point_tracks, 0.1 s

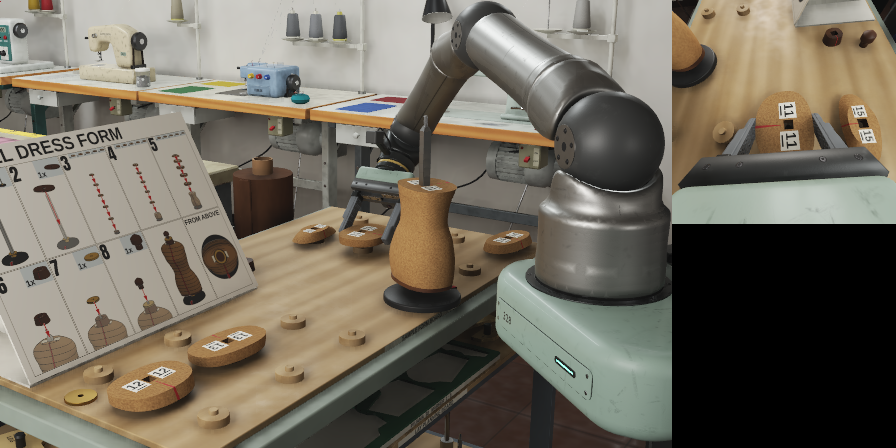R 53 15 1580, -38 85 -37, -83 -15 53, 77. Base. Camera 492, -1 -96 -27
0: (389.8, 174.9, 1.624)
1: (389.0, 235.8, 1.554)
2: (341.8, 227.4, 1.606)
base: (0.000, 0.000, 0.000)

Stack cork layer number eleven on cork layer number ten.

0: (391.1, 155.2, 1.611)
1: (389.7, 215.1, 1.541)
2: (344.6, 208.0, 1.587)
